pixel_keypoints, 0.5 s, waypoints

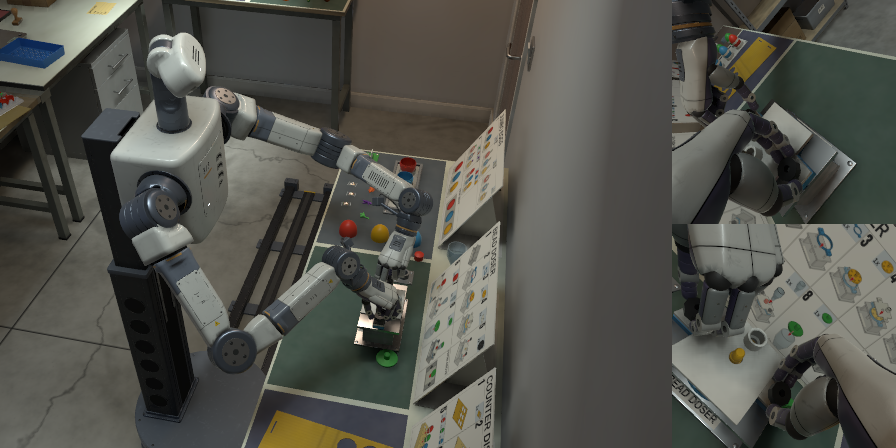R 111 230 1753, -2 77 64, 100 0 4, 26, tips 15 26 124, 23 68 125, 6 67 125, -9 40 59, -22 40 53. L 139 144 1854, -1 76 65, 51 -55 66, 26, tips 15 -26 124, 24 -67 124, 6 -67 125, -10 -41 59, -22 -40 53. Base. Camera 1405, 2 -76 -64

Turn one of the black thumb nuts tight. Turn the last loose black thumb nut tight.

R546583499538644490547623509t500498500i500502500m500503500r500501505l501499504 L553529500545570501556588498t500502500i500498501m500497500r500500503l501501504 B500500500
